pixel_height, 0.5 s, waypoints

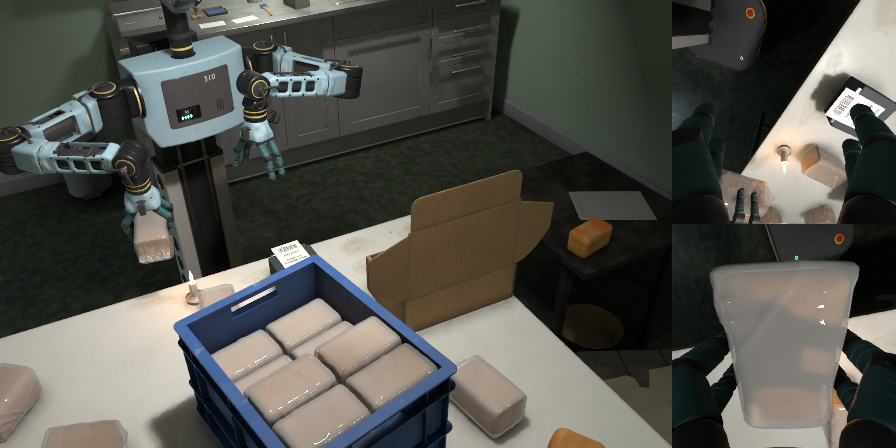R -516 884 1298, -4 99 15, 97 1 22, 77, tips 18 -44 131, 19 49 131, -19 47 131, -19 -46 131. L -252 813 1463, -6 99 -8, 80 0 -59, 112, tips 18 66 131, 19 -66 131, -19 -66 131, -19 66 131. Base. Camera 1064, -3 57 82, 100 6 0

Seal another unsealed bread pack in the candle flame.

R158241126502479500485t500504500i500495500m500494500r500505500 L257166251t500500500m500500500r500500500 B500500500
